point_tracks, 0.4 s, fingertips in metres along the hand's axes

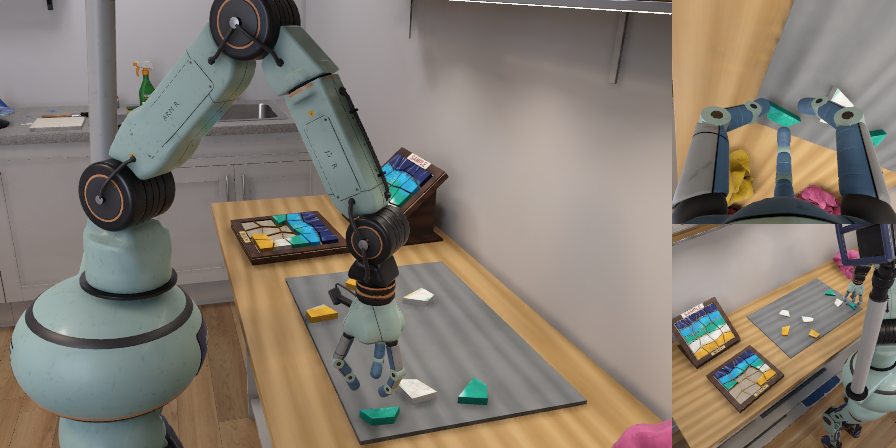R 56 249 997, -2 93 36, 98 -6 19, 38, tips 0 -27 146, 23 13 147, -23 13 147. Base. Camera 654, 1 -93 -36
0: (373.4, 312.8, 0.953)
1: (352.8, 380.8, 0.991)
2: (387.8, 377.0, 1.002)
3 thumb: (0.000, -0.027, 0.146)
4 index: (0.023, 0.013, 0.147)
5 middle: (-0.023, 0.013, 0.147)
base: (0.000, 0.000, 0.000)

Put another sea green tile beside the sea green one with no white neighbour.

0: (376.2, 328.8, 0.932)
1: (354.7, 398.3, 0.968)
2: (390.7, 394.5, 0.979)
4 index: (0.023, 0.014, 0.147)
5 middle: (-0.024, 0.013, 0.147)
